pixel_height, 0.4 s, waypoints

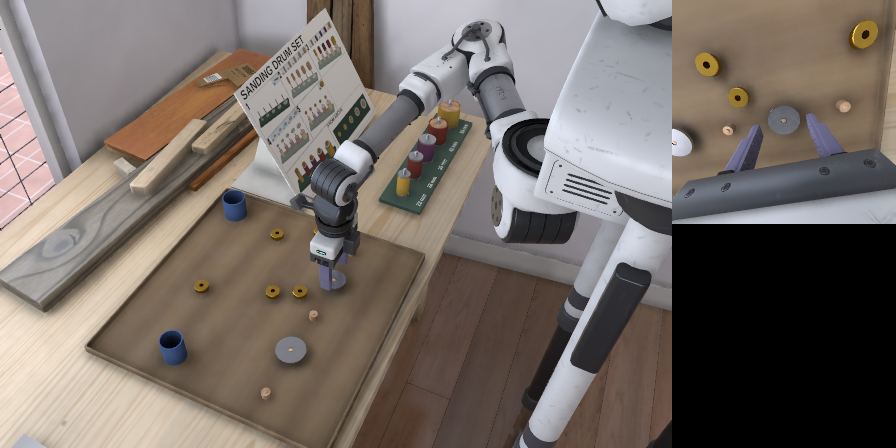R 6 904 790, 0 100 0, 41 0 91, 61. Base. Camera 952, 1 70 71, 100 -1 0

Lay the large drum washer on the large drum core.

R333275031499500499491 B500500500
